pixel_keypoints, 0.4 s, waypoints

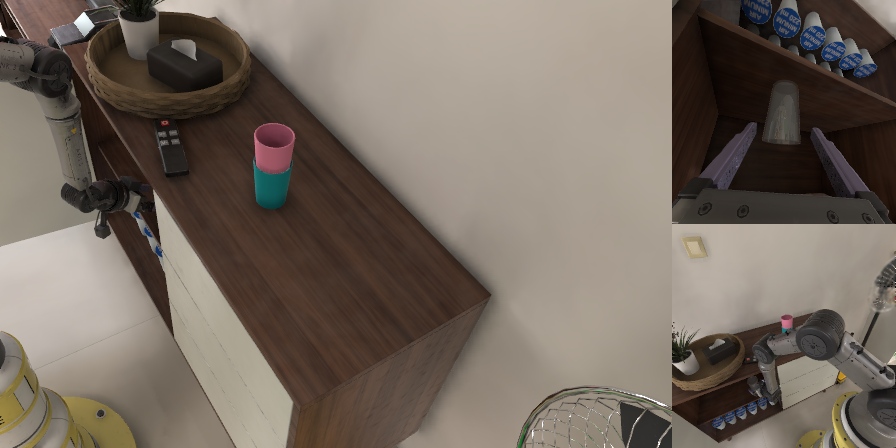R -413 -63 1347, 35 -3 94, -84 -46 29, 80. Camera 1089, 13 -68 -72

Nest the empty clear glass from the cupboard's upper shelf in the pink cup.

R306448533
